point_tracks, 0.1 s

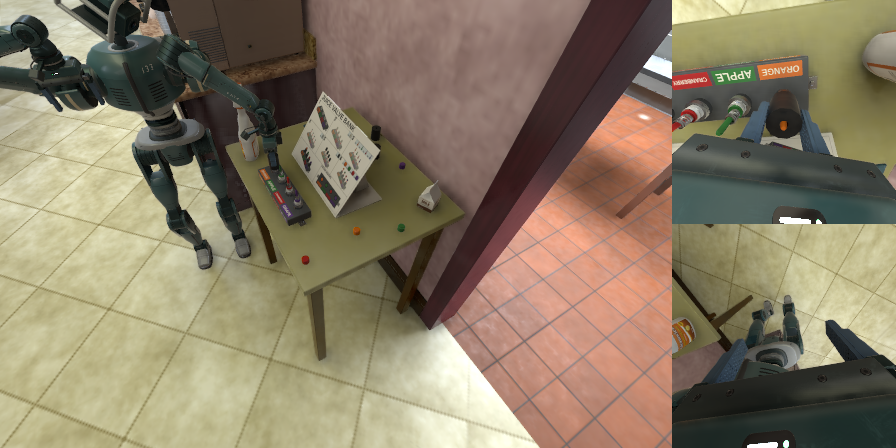R -809 -380 996, -1 61 79, -94 26 -21, 110. L -246 -255 1239, -1 63 78, -17 -77 62, 42. Base. Camera 907, 1 -62 -78
0: (52.6, 64.1, 0.901)
1: (101.7, 99.0, 1.009)
2: (55.8, 106.3, 0.982)
10: (267.6, 132.2, 1.146)
11: (272.1, 153.1, 1.259)
12: (272.8, 163.3, 1.220)
base: (0.000, 0.000, 0.000)

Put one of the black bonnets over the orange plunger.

0: (52.6, 64.2, 0.901)
1: (101.7, 99.1, 1.009)
2: (55.9, 106.3, 0.982)
10: (267.7, 133.7, 1.150)
11: (272.5, 154.8, 1.262)
12: (272.4, 164.2, 1.226)
